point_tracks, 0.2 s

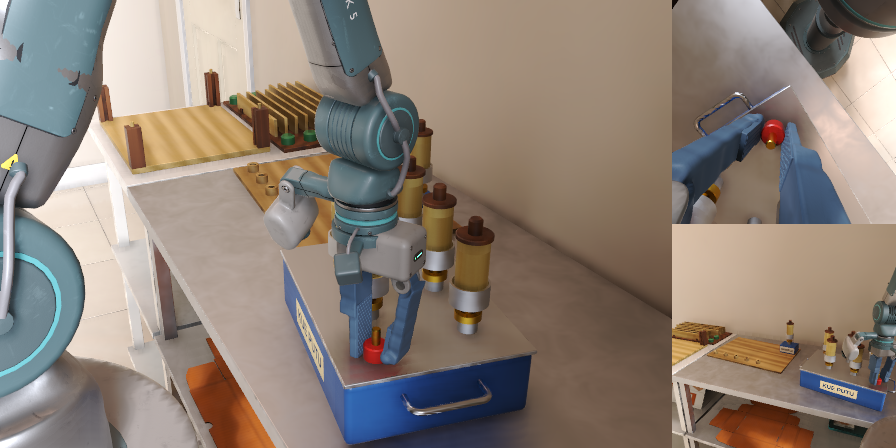R 32 130 817, 1 90 43, -84 -22 49, 26. Base. Camera 572, -1 -90 -43
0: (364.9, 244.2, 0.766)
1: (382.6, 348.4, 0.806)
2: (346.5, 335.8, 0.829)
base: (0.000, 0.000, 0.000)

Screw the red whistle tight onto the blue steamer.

0: (365.4, 244.5, 0.766)
1: (389.2, 350.9, 0.802)
2: (340.9, 334.2, 0.832)
